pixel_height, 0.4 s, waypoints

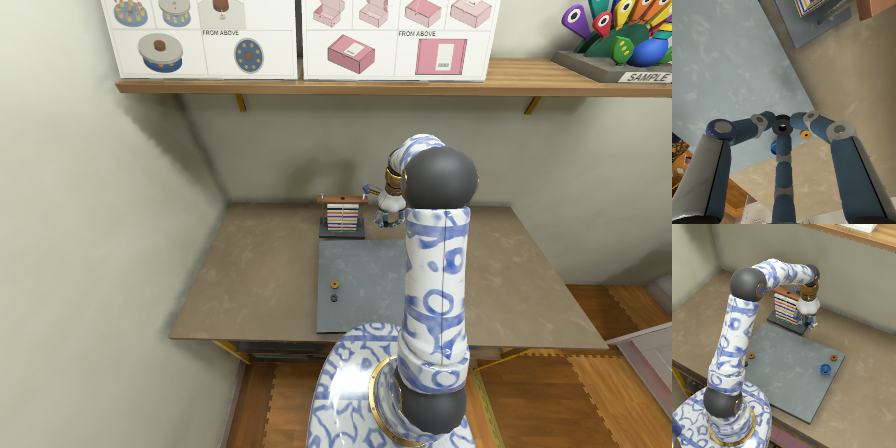R 179 599 534, 0 100 1, 86 -1 51, 19, tips 0 -19 147, 14 8 146, -15 9 146. Base. Camera 776, 0 75 66, 100 0 0

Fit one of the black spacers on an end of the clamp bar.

R377197239500502500485t500506498i492496496m509495496 B500500500
